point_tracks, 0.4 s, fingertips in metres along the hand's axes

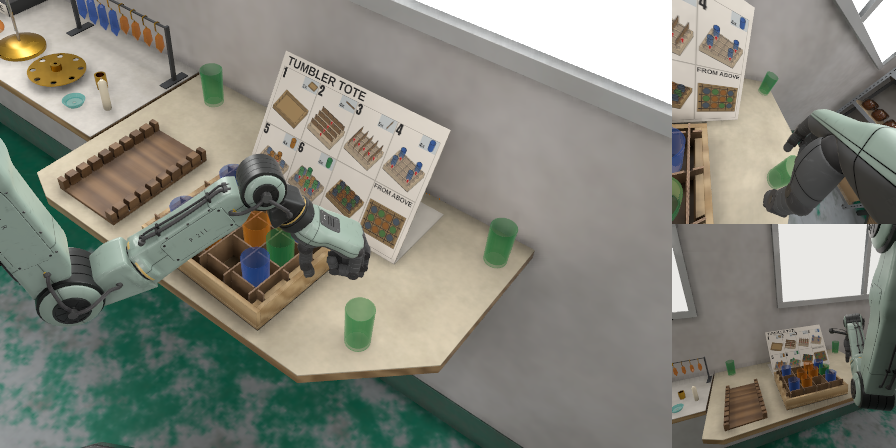R -2 82 1333, -4 69 72, 100 0 5, 47, tips 19 11 148, 20 101 150, 8 53 89, -14 49 79. Base. Camera 1160, 3 -70 -72
0: (336.5, 221.9, 1.247)
1: (315.1, 268.5, 1.332)
2: (352.2, 268.5, 1.335)
3 thumb: (0.019, 0.011, 0.148)
4 index: (0.020, 0.101, 0.150)
5 middle: (0.008, 0.053, 0.089)
6 ring: (-0.014, 0.049, 0.079)
base: (0.000, 0.000, 0.000)

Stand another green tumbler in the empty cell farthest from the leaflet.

0: (363.2, 249.8, 1.227)
1: (340.3, 295.2, 1.312)
2: (378.0, 295.4, 1.314)
3 thumb: (0.019, 0.012, 0.148)
4 index: (0.020, 0.102, 0.150)
base: (0.000, 0.000, -0.001)
